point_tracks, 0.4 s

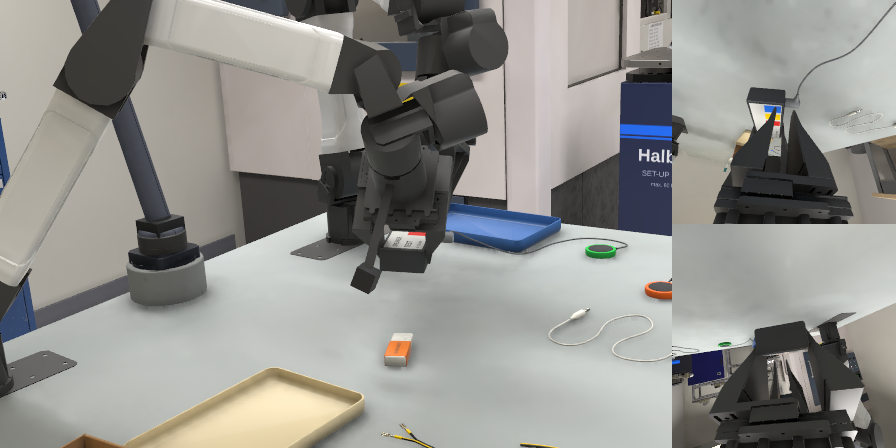R 80 34 1030, 18 47 86, -97 -5 22, 52. L 125 -25 1107, -9 99 -8, 94 5 -33, 20. Camera 392, -7 -96 -27
0: (391.6, 201.3, 0.927)
1: (435.0, 254.4, 1.022)
2: (373.6, 251.0, 1.038)
10: (443.5, 108.0, 1.117)
11: (452.0, 203.8, 1.101)
12: (420.3, 202.2, 1.114)

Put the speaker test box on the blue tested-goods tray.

0: (391.8, 201.3, 0.927)
1: (430.8, 254.1, 1.023)
2: (378.1, 251.2, 1.037)
10: (421.4, 123.2, 1.136)
11: (448.2, 211.6, 1.080)
12: (371.5, 206.0, 1.102)
